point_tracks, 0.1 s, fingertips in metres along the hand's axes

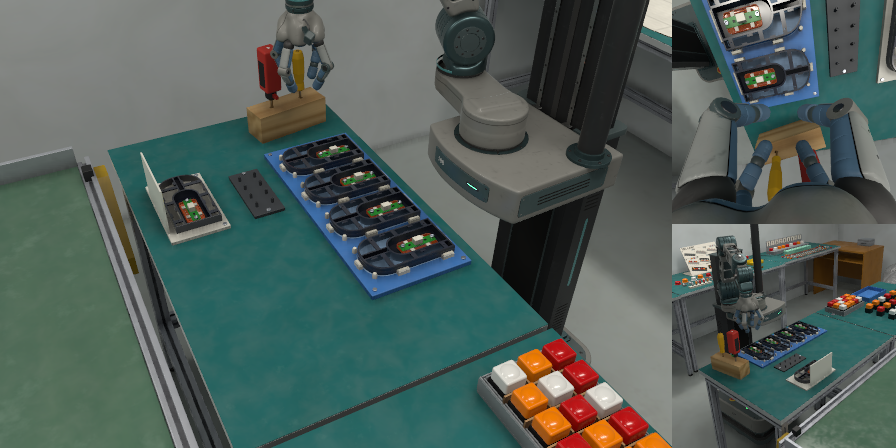R -76 -326 1502, 0 78 62, -85 -32 41, 56, tips 0 -38 157, 37 0 158, 0 38 157, -37 0 157. Base. Camera 1675, -1 -78 -62
0: (299.4, 25.9, 1.427)
1: (315.7, 81.5, 1.486)
2: (287.3, 73.7, 1.517)
3 thumb: (0.000, -0.038, 0.157)
4 index: (0.037, 0.000, 0.158)
5 middle: (0.000, 0.038, 0.157)
6 ring: (-0.037, 0.000, 0.157)
base: (0.000, 0.000, 0.000)

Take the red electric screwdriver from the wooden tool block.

0: (286.6, 4.0, 1.429)
1: (302.3, 61.3, 1.484)
2: (277.4, 52.3, 1.523)
4 index: (0.038, 0.000, 0.157)
6 ring: (-0.038, 0.000, 0.157)
